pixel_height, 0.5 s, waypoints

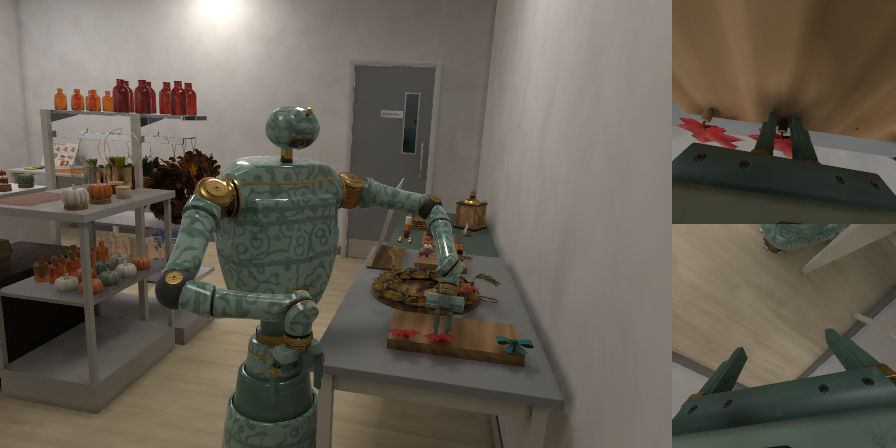R -67 654 1068, 0 100 0, 79 0 61, 110. L 343 633 1367, -17 86 -47, 94 0 -33, 20. Base. Camera 683, 1 22 98, 100 -4 0

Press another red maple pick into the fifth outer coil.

R296390029 L440334050500500500490 B500500500
